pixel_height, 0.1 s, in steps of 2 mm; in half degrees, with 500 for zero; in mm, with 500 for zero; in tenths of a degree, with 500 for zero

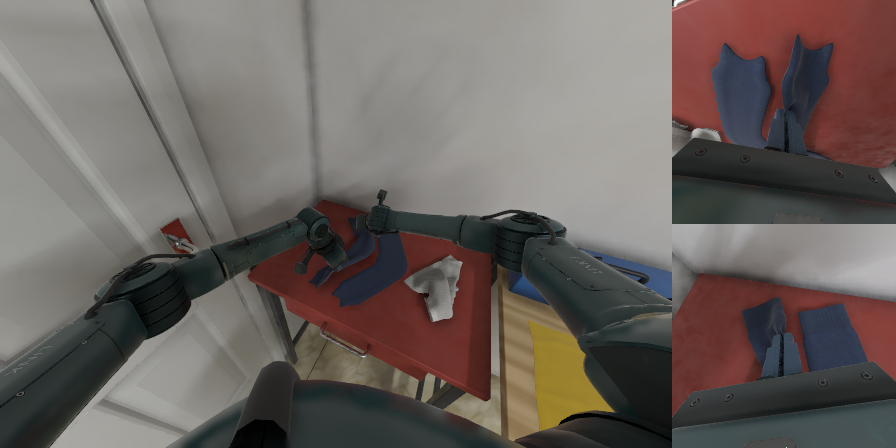R 121 529 607, 2 72 70, 100 -1 -2, 3. L 4 526 425, 27 94 20, -59 0 81, 2. Base. Camera 1379, 0 65 76, 100 0 0

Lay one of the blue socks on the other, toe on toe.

R380228425500502500497 L348268426500502499498 B500500500
